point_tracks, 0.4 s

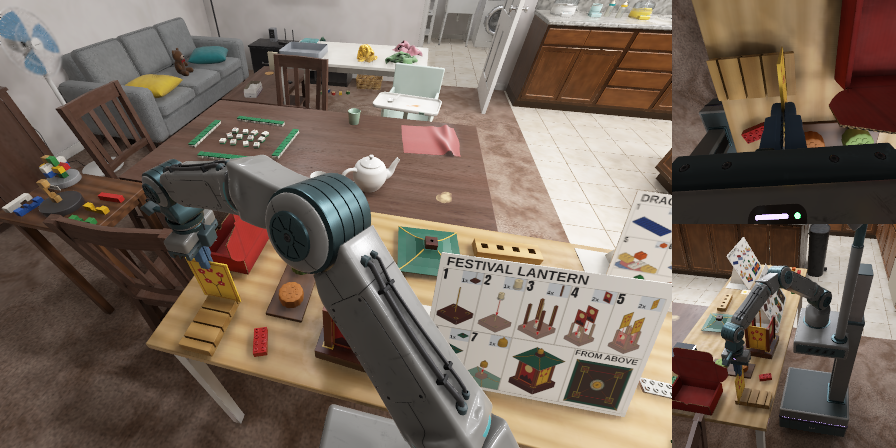R -303 89 698, 0 73 68, 22 -67 71, 2. Base. Camera 725, 0 -72 -69
0: (187.9, 223.5, 0.615)
1: (202.5, 264.7, 0.690)
2: (207.5, 257.5, 0.705)
base: (0.000, 0.000, 0.000)

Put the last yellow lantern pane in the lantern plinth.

0: (197.3, 200.6, 0.552)
1: (211.9, 248.1, 0.627)
2: (217.8, 241.5, 0.641)
